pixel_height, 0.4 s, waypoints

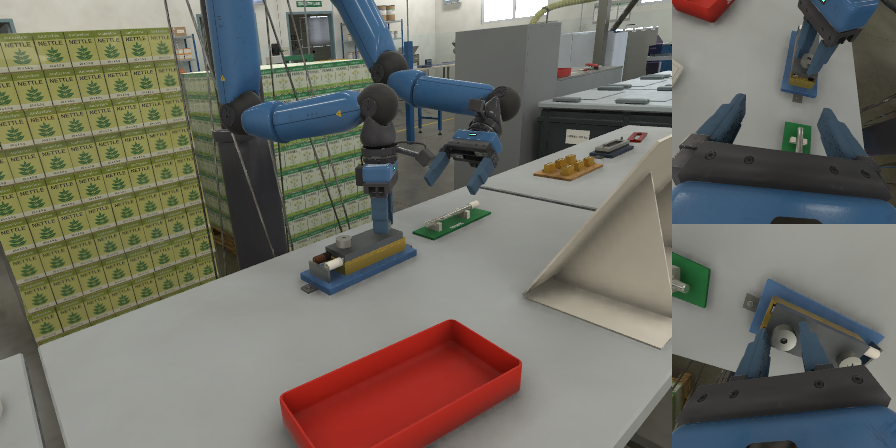R 66 318 829, 0 100 0, -28 0 -96, 39. L 214 266 896, -62 59 -52, -65 0 76, 94. Base. Camera 390, -3 35 94, 100 8 0

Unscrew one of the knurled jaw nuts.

R382222073500507500481 L450181124 B500500500
